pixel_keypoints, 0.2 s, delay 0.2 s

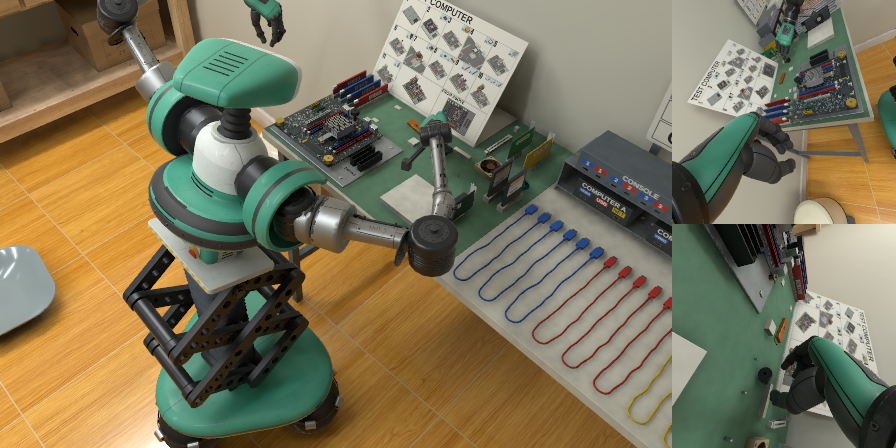R 287 -213 1633, 58 27 76, -45 -68 58, 21, tips 15 21 125, 15 72 126, 7 43 74, -10 40 66, -21 39 60. L -192 -524 1749, 1 67 74, -94 -24 24, 13, tips 15 -33 125, 24 -61 126, 7 -61 126, -10 -41 66, -21 -39 59. Base. Camera 1964, -1 -67 -74

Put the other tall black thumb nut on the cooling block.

R584356502609389502601375502t500500500i500500500r500500500l500500500 L428166500426223501438226499t500500500i500500500m500501500r500500500l500500500 B500500500
